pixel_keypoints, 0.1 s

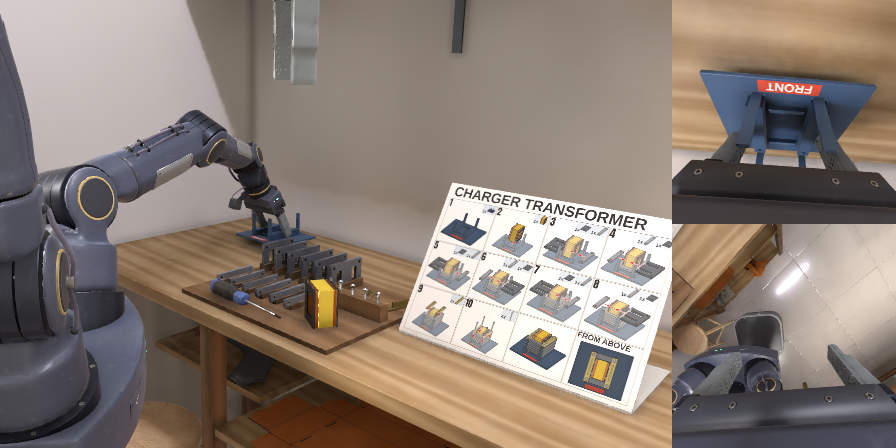R -39 -141 599, -3 97 24, 20 25 -95, 110. L -162 13 1756, 28 79 55, -74 -19 65, 80. Base. Camera 493, 3 -97 -25

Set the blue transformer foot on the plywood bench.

R459100499447265499468271499 L422442496426492494449501498 B500500500
